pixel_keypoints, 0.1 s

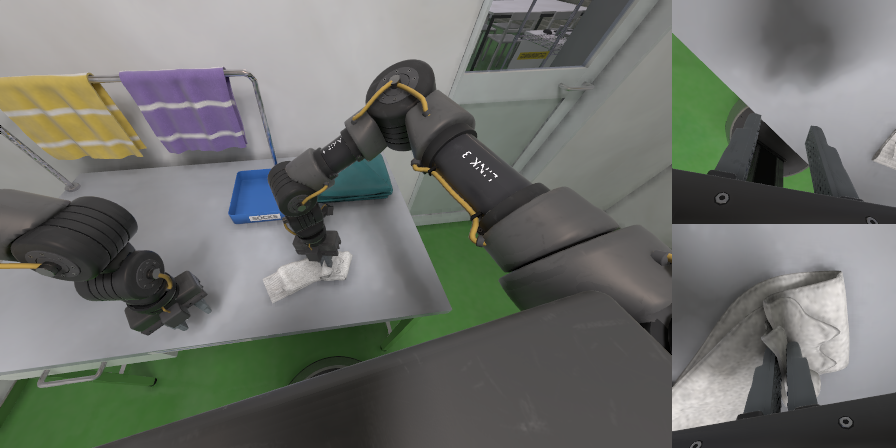R -27 112 640, 22 67 71, 96 0 -30, 7. L -312 204 494, 0 62 79, 73 -54 42, 42. Base. Head -15 52. Camera 1400, 0 -62 -79

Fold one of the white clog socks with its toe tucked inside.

R484516504492556500498556503 L327605504373621503345649503 B500500513
